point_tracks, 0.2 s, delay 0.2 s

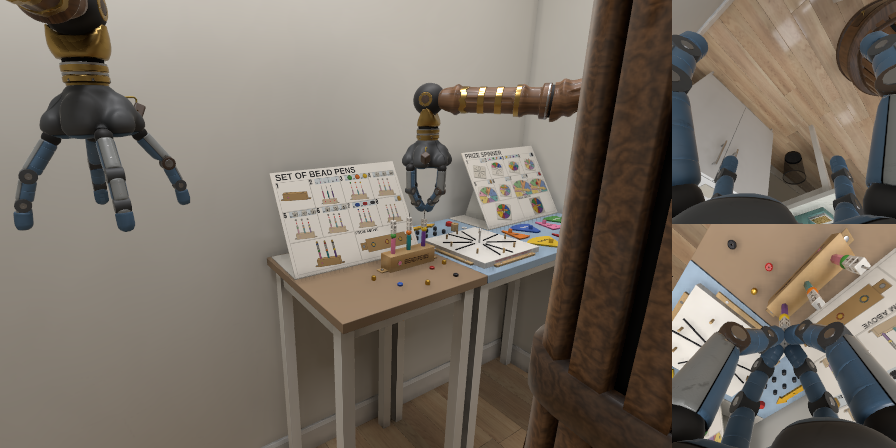R 251 -54 1072, 3 96 28, -50 -23 84, 8, tips 0 -13 178, 14 0 178, 0 14 178, -14 0 178. L -355 -28 604, 3 96 28, 79 -19 59, 195, tips 0 110 179, 110 0 179, 0 -110 179, -110 0 179. Base. Camera 1225, -2 -96 -28
0: (425.8, 161.0, 1.038)
1: (427.5, 204.8, 1.061)
2: (420.7, 202.9, 1.084)
3: (0.000, -0.013, 0.178)
4: (0.014, 0.000, 0.178)
5: (0.000, 0.014, 0.178)
6: (-0.014, 0.000, 0.178)
10: (95.5, 127.1, 0.570)
11: (180.4, 195.0, 0.667)
12: (24.8, 217.6, 0.541)
13: (0.000, 0.110, 0.179)
14: (0.110, 0.000, 0.179)
15: (0.000, -0.110, 0.179)
16: (-0.110, 0.000, 0.179)
base: (0.000, 0.000, 0.000)

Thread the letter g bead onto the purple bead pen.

0: (425.6, 168.8, 1.044)
1: (426.4, 212.0, 1.070)
2: (421.5, 210.5, 1.086)
3: (0.000, -0.011, 0.177)
4: (0.011, 0.000, 0.177)
5: (0.000, 0.011, 0.176)
6: (-0.010, 0.000, 0.176)
10: (95.5, 127.1, 0.570)
11: (180.4, 195.0, 0.667)
12: (24.7, 217.6, 0.541)
